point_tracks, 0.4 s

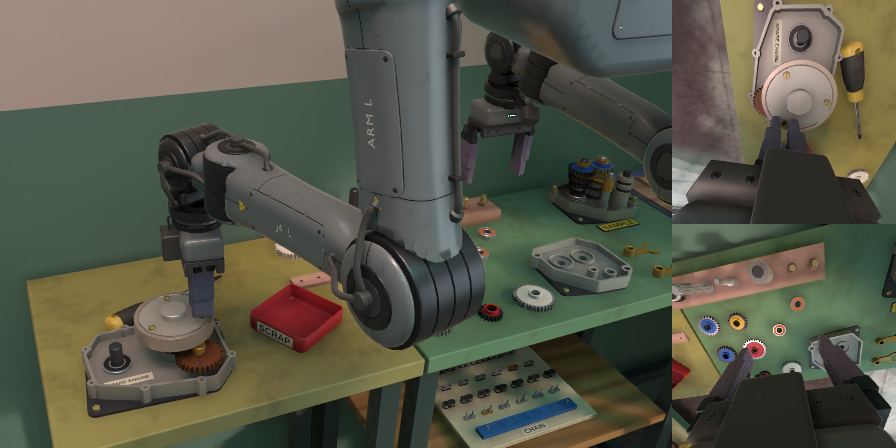R 263 -91 1249, -6 87 50, 91 -16 38, 94. L -176 103 970, -6 87 50, -29 -49 82, 14. Base. Camera 682, 5 -87 -50
0: (502.7, 101.6, 1.189)
1: (462.3, 173.5, 1.227)
2: (518.3, 164.6, 1.271)
10: (197.2, 221.8, 0.911)
11: (198.8, 293.8, 0.984)
12: (202.5, 308.6, 0.956)
base: (0.000, 0.000, 0.000)

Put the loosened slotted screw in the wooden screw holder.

0: (502.9, 101.6, 1.189)
1: (462.5, 173.5, 1.227)
2: (518.5, 164.5, 1.270)
10: (197.4, 221.9, 0.911)
11: (209.4, 295.2, 0.983)
12: (192.2, 307.3, 0.958)
